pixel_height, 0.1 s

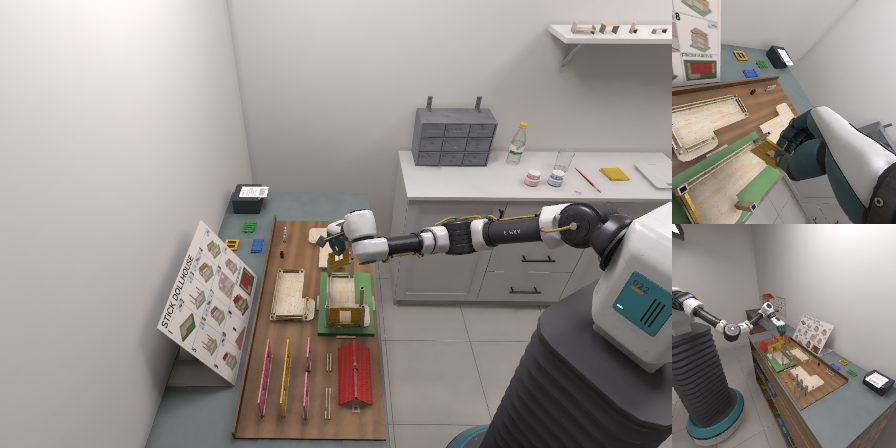R 8 869 932, 4 99 10, -46 -7 89, 0, tips 17 42 122, 21 58 122, 5 57 121, -12 67 122, -28 69 109. Base. Camera 1119, 0 63 77, 100 0 0

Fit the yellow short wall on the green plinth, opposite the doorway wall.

R337243242501519500499t500505498i500498499m500498499r500500500l500500500
